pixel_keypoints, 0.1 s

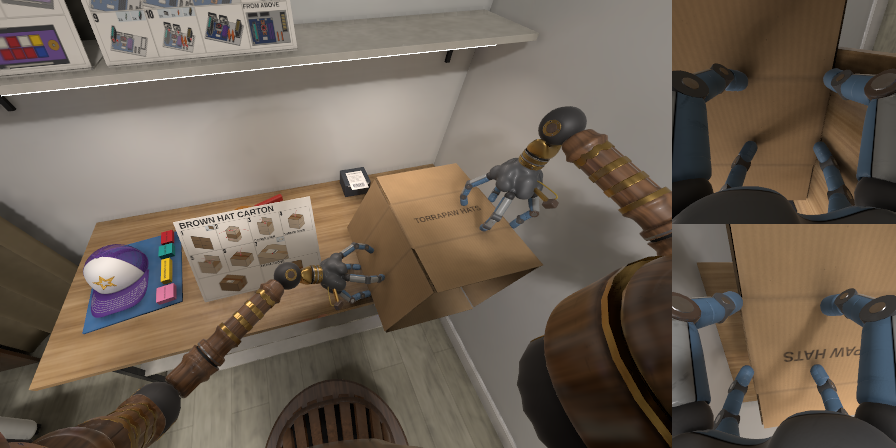R 466 -38 795, -14 64 76, -86 -46 23, 130, tips 0 -78 178, 72 0 179, 0 71 179, -77 -3 178. L 110 165 900, 90 4 42, -6 100 5, 129, tips 0 76 179, 72 1 178, -1 -73 179, -77 2 179. Base. Camera 874, 0 -62 -78

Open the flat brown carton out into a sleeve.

R664437482661498486617467481t500503500i499500500m500499500r504503500 L502567483533594482535534480t500499499i502499501m501499500r503498500 B500500500
